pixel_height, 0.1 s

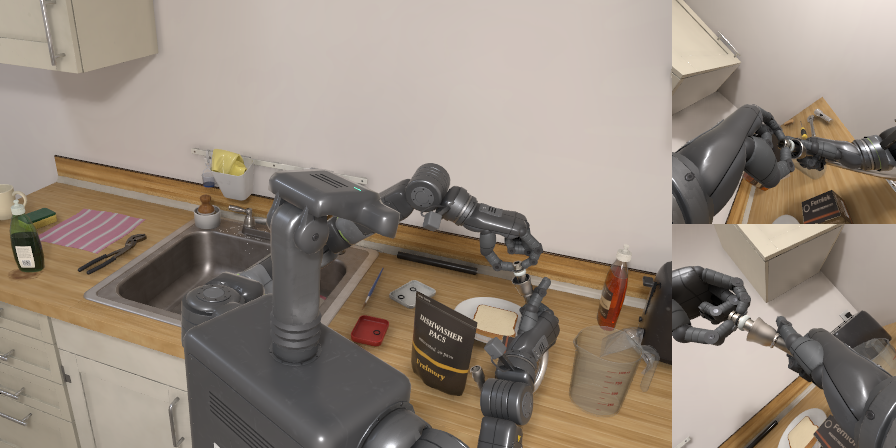R 367 627 961, -12 -9 99, 89 -45 6, 0, tips 64 96 78, 23 43 57, 6 42 52, -12 41 47, -28 39 50. L 343 542 921, 44 89 -13, -84 46 30, 3, tips 18 -34 107, 18 -59 109, 6 -45 62, -10 -43 56, -22 -42 51. Base. Camera 865, 1 45 90, 100 -2 0

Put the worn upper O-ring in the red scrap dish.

R520300231500499502500t500499501i500502499m500503500r500502499l499501499 L518263333500500499497t503478484i506522482m500500500r500500500l501501501 B500500500
